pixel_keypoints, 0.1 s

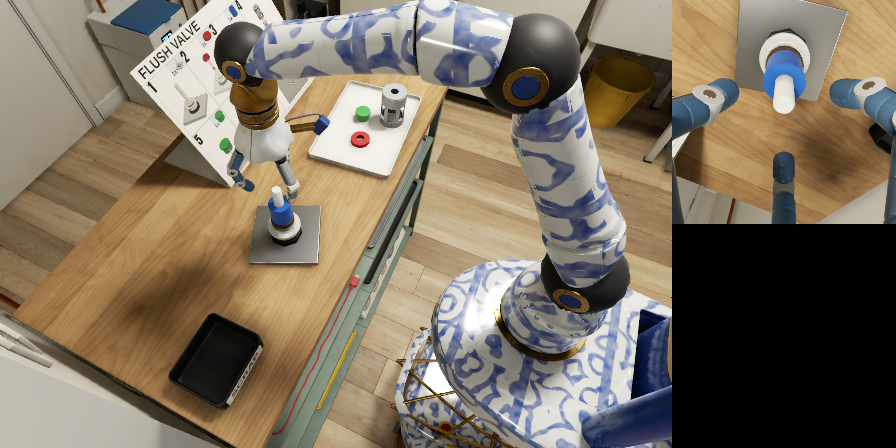R -107 -76 742, 2 54 84, -34 80 -50, 69, tips 0 -43 146, 37 22 146, -37 21 146. Base. Camera 761, -3 -54 -84

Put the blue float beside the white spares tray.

R427364509448412506428465510t500502500i498498500m502499500 B500500500
